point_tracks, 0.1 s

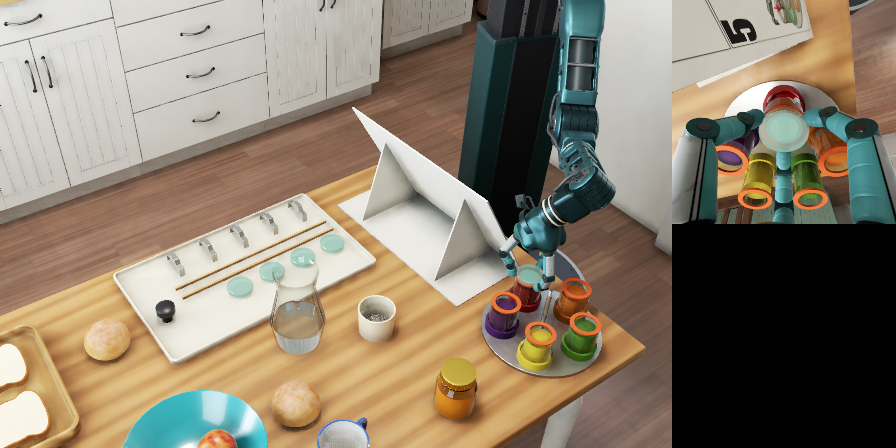R 396 101 1525, 0 76 65, 97 17 -19, 50, tips 0 -33 152, 29 17 152, -29 17 152. Base. Camera 1155, 0 -76 -65
0: (540.3, 227.8, 1.447)
1: (512.1, 269.3, 1.532)
2: (547.4, 275.6, 1.518)
3: (0.000, -0.033, 0.152)
4: (0.029, 0.017, 0.152)
5: (-0.029, 0.017, 0.152)
base: (0.000, 0.000, 0.000)

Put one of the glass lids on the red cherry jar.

0: (540.1, 228.2, 1.448)
1: (511.7, 269.6, 1.533)
2: (547.6, 276.0, 1.519)
3: (0.000, -0.034, 0.152)
4: (0.030, 0.017, 0.152)
5: (-0.030, 0.017, 0.152)
